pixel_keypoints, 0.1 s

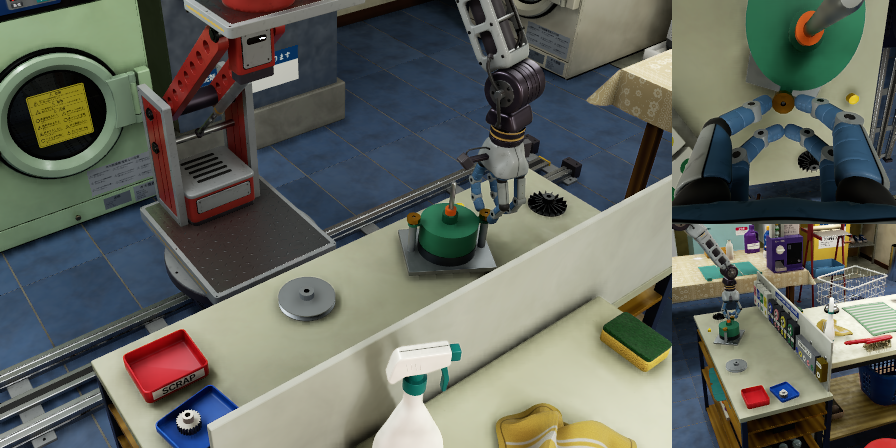R 296 -29 1368, 0 79 61, -40 -56 73, 23, tips 19 -20 147, 18 20 147, -18 7 143, -18 -8 143. Base. Camera 911, 0 -79 -61

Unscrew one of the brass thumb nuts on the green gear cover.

R667397494659492492657468498t500496499i500505499m500508501r500492501 B500500500
